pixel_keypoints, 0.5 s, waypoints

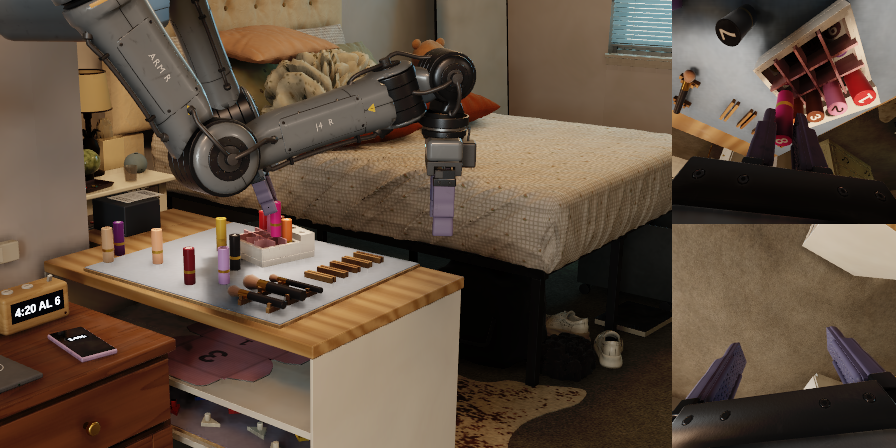R 153 -9 1475, 0 96 27, 5 -27 96, 94. L -137 -36 2130, 34 92 21, 13 -26 96, 22. Base. Camera 1460, 0 -96 -27

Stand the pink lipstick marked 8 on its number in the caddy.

R606369500 L414421504436496503433502506 B500500500
